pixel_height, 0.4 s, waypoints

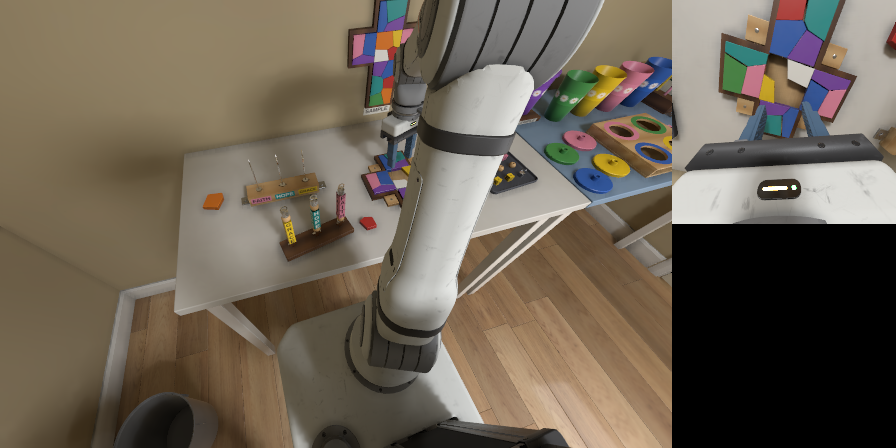R 169 468 539, 7 99 -8, -80 0 -60, 50. Camera 527, 0 82 57, 100 0 0

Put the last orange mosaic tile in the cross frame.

R358158075503450504512
